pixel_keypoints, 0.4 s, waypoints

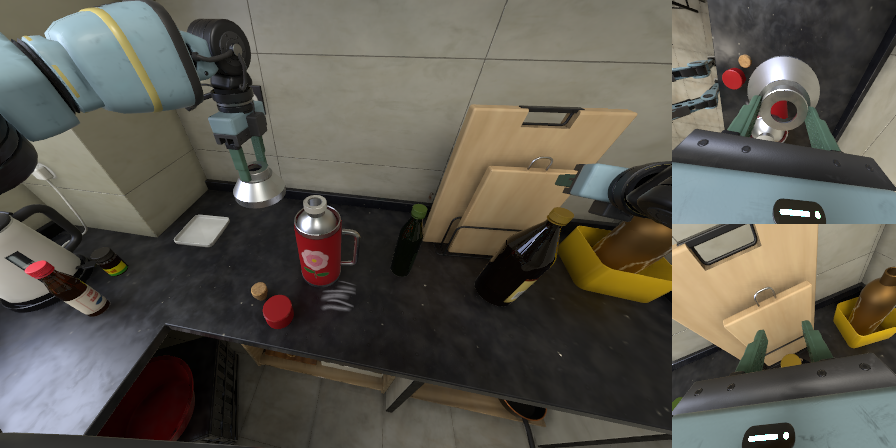R 450 -73 408, 37 -22 90, 91 28 -30, 49. L -182 -125 495, 0 73 69, 24 -67 71, 62. Base. Head 3 43. Camera 571, 0 -73 -68

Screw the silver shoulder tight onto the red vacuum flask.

R730482547665456532705465551 L429300404443387419439412422 E499500
